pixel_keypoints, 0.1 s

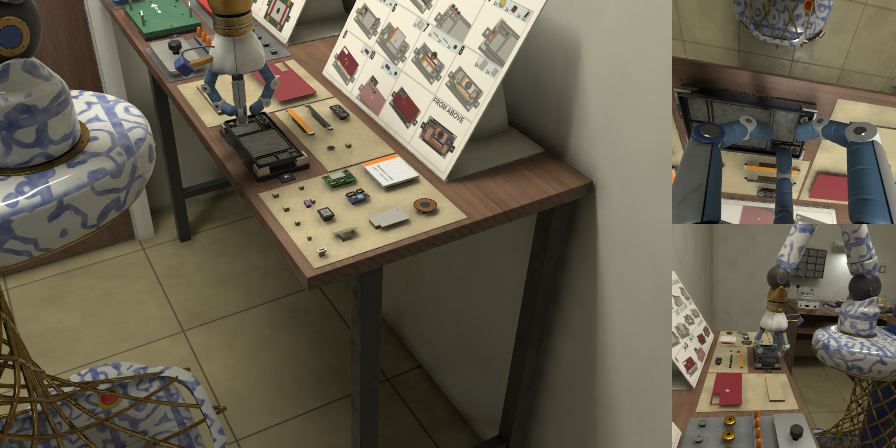R -151 -173 1229, 2 80 60, -11 -59 80, 26, tips 0 -20 133, 18 11 133, -18 11 133. Base. Camera 1436, -2 -80 -60

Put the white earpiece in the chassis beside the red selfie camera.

R408250469415364474416348468t500505500i495497500m505497500 B500500500
